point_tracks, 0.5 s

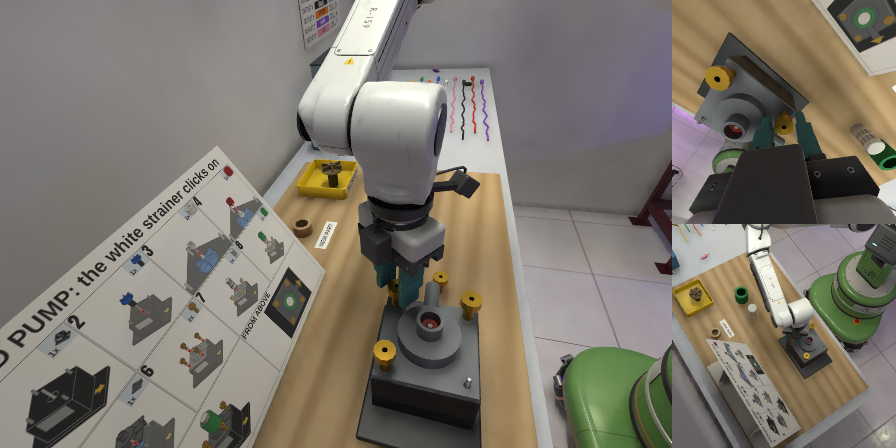R 82 83 449, 9 77 63, -57 -48 67, 33. Base. Camera 494, -10 -77 -63
0: (398.4, 214.2, 0.374)
1: (410.3, 297.0, 0.431)
2: (383.0, 273.3, 0.467)
base: (0.000, 0.000, 0.000)

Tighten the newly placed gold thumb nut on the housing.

0: (398.4, 214.1, 0.374)
1: (404.5, 291.9, 0.438)
2: (388.2, 277.6, 0.460)
